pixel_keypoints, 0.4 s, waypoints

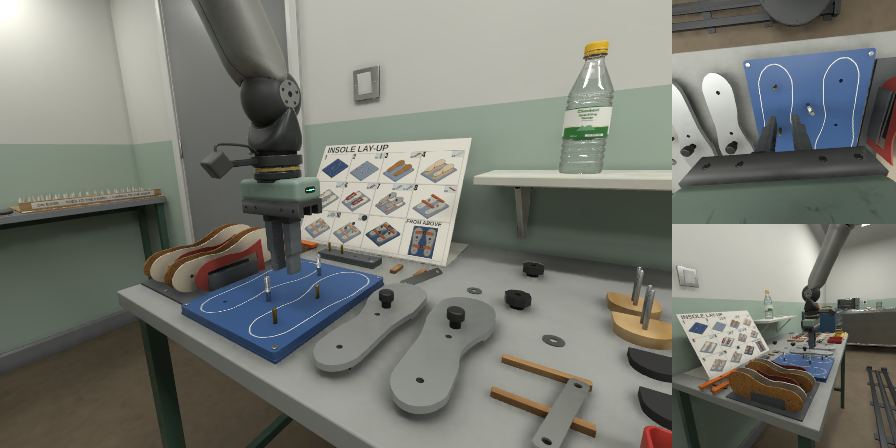R -72 56 447, 5 98 21, -80 -9 59, 20. Base. Camera 222, -3 -98 -22

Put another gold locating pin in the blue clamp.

R485420798495516790480512777 B500500500
